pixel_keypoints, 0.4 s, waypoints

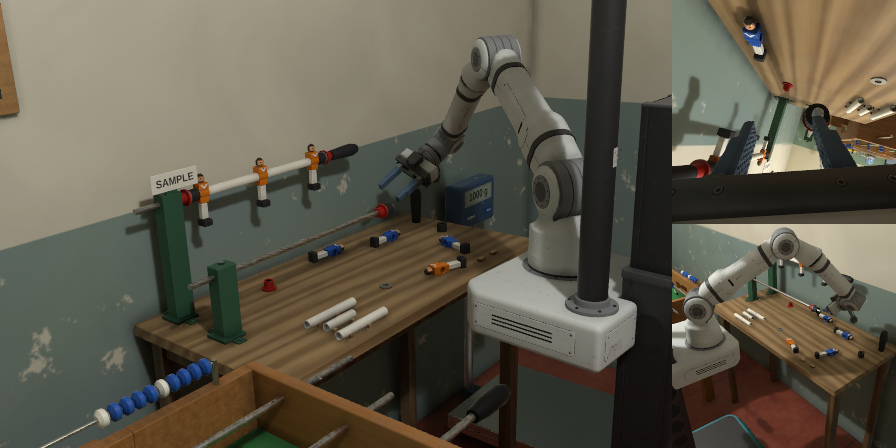R 148 -89 1976, -72 65 -26, 66 52 -55, 55. Base. Camera 692, -5 -95 -30

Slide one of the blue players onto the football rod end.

R543420497511467519525481504 B500500500
